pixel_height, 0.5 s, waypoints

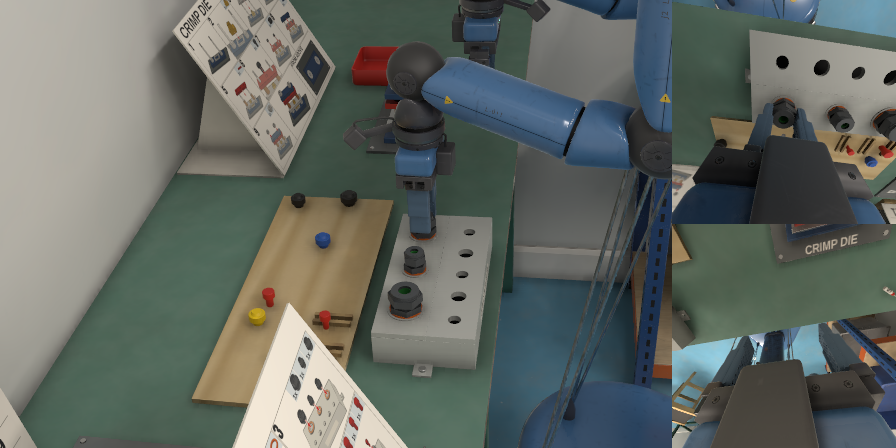R 174 727 1461, 0 100 0, 21 0 98, 94. L 56 784 1179, 0 100 0, -26 0 -97, 31. Base. Camera 857, -5 55 83, 100 8 0

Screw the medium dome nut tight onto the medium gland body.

R482083130 L422215073500500500511 B500500500
